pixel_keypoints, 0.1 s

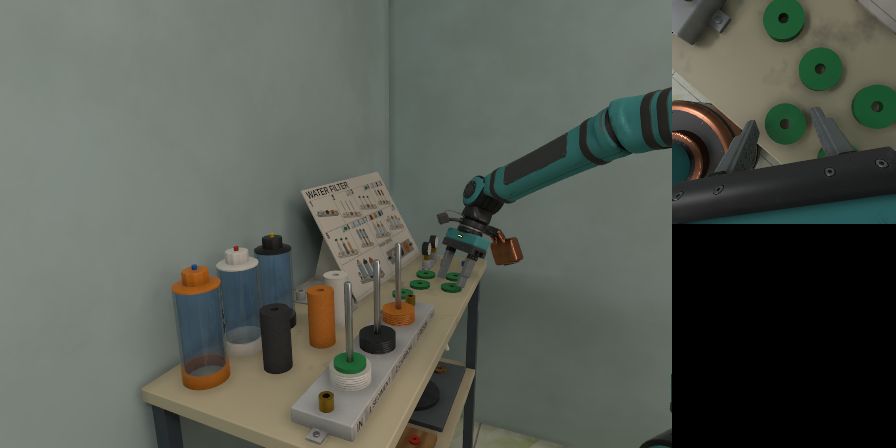R 293 137 1089, -36 93 4, -41 -19 89, 63. Camera 421, -3 -97 -23

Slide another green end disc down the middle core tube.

R631522502625595503603580502
